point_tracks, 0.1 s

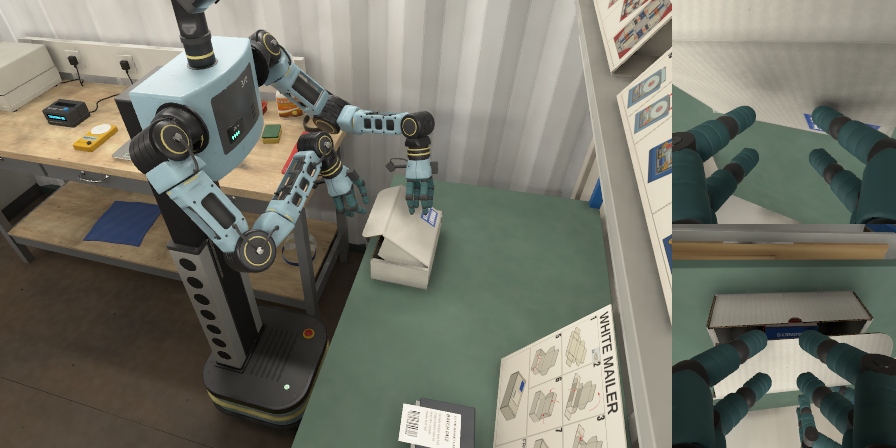R 59 -48 1245, 50 64 59, 24 -75 61, 22, tips 19 -20 131, 19 19 130, -19 18 130, -19 -18 130. L 233 -48 1266, 10 94 31, 37 -33 87, 40, tips 19 28 131, 19 -28 131, -19 -28 131, -19 28 131. Base. Camera 1846, -6 -74 -67
0: (335.0, 174.2, 1.174)
1: (355.5, 211.1, 1.232)
2: (358.7, 199.7, 1.258)
3: (0.019, -0.020, 0.131)
4: (0.019, 0.019, 0.130)
5: (-0.019, 0.018, 0.130)
6: (-0.019, -0.018, 0.130)
10: (418.2, 162.2, 1.229)
11: (422.2, 202.2, 1.292)
12: (417.6, 208.6, 1.240)
13: (0.019, 0.028, 0.131)
14: (0.019, -0.028, 0.131)
15: (-0.019, -0.028, 0.131)
16: (-0.019, 0.028, 0.131)
base: (0.000, 0.000, 0.000)

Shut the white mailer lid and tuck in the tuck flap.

0: (336.4, 176.7, 1.209)
1: (354.0, 212.9, 1.269)
2: (356.7, 204.8, 1.290)
3: (0.019, -0.013, 0.129)
4: (0.019, 0.010, 0.126)
5: (-0.019, 0.009, 0.127)
6: (-0.019, -0.010, 0.126)
10: (418.0, 162.2, 1.231)
11: (422.1, 202.1, 1.295)
12: (417.4, 208.8, 1.241)
13: (0.020, 0.030, 0.131)
14: (0.019, -0.029, 0.131)
16: (-0.019, 0.029, 0.131)
